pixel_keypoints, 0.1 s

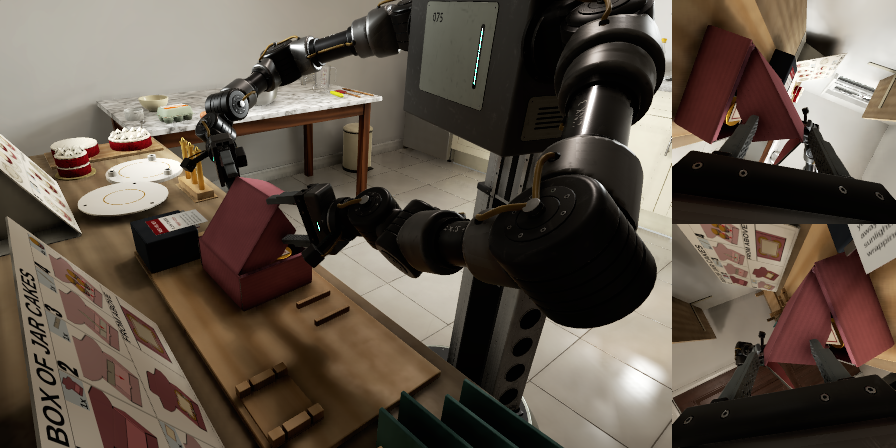R -213 -78 907, 36 68 -63, -2 68 73, 70. L -96 -8 775, -77 0 64, -30 -88 -36, 69. Base. Camera 528, 1 -89 -46

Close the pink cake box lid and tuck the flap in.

R376384504383411506394455509 L499493454436462461458525467
